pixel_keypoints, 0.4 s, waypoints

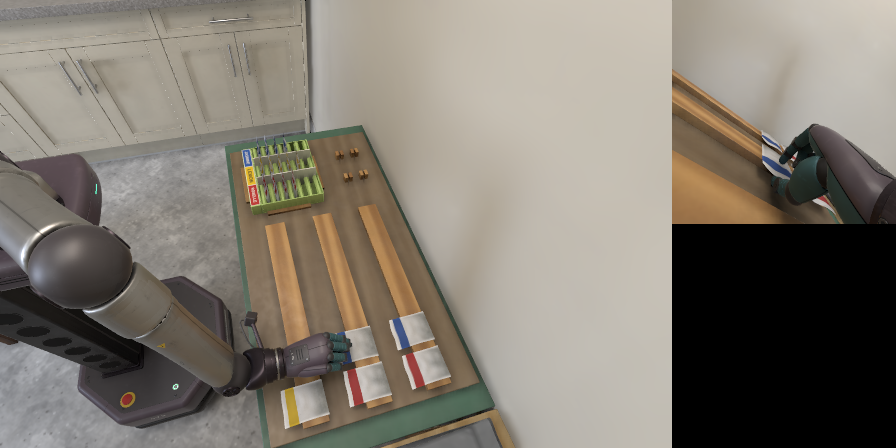R 12 272 747, 65 29 70, 72 -52 -46, 9, tips 16 30 124, 15 64 126, 7 44 75, -10 40 66, -22 39 59. Base. Camera 808, 3 -57 -82

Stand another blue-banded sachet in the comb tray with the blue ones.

R465677484502683483508678488t499505500i500494500m500500500r500500500l500500500 B500500500
